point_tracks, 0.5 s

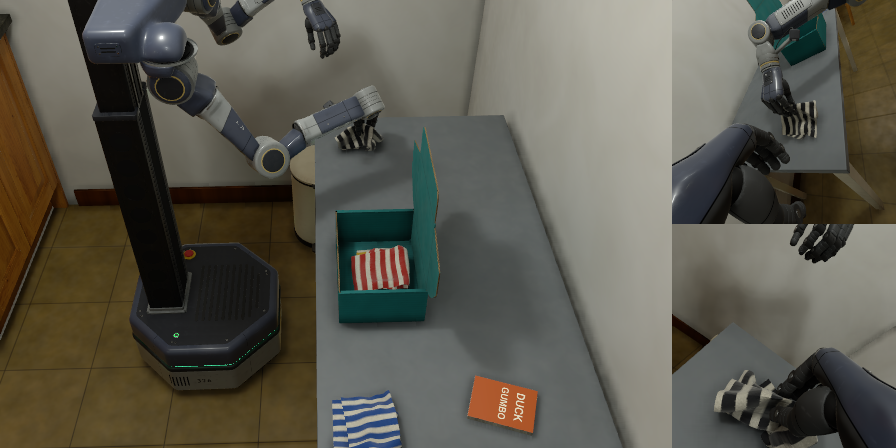R 66 -277 1988, 0 61 80, -2 -80 61, 1, tips 15 37 126, 21 53 126, 4 52 127, -13 47 122, -27 48 109. L -53 -527 2066, 3 76 65, -54 -53 65, 47, tips 16 -16 125, 21 -77 125, 4 -77 125, -13 -78 122, -28 -80 109. Base. Camera 2044, 0 -72 -69
0: (358.7, 96.7, 1.892)
1: (357.8, 130.3, 1.981)
2: (357.4, 125.2, 1.994)
3: (0.015, 0.037, 0.126)
4: (0.021, 0.053, 0.126)
5: (0.004, 0.052, 0.127)
6: (-0.013, 0.047, 0.122)
7: (-0.027, 0.048, 0.109)
10: (315.5, 10.7, 1.988)
11: (311.8, 44.8, 2.088)
12: (323.3, 52.9, 2.044)
13: (0.016, -0.016, 0.125)
14: (0.021, -0.077, 0.125)
15: (0.004, -0.077, 0.125)
16: (-0.013, -0.078, 0.122)
17: (-0.028, -0.080, 0.109)
base: (0.000, 0.000, 0.000)

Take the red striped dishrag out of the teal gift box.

0: (359.8, 121.0, 1.874)
1: (358.6, 149.8, 1.973)
2: (358.4, 144.1, 1.983)
3: (0.017, 0.061, 0.117)
4: (0.020, 0.040, 0.121)
5: (0.005, 0.043, 0.122)
6: (-0.013, 0.048, 0.122)
7: (-0.027, 0.049, 0.109)
10: (315.5, 10.8, 1.988)
11: (311.9, 44.8, 2.088)
12: (323.4, 53.0, 2.044)
13: (0.016, -0.015, 0.125)
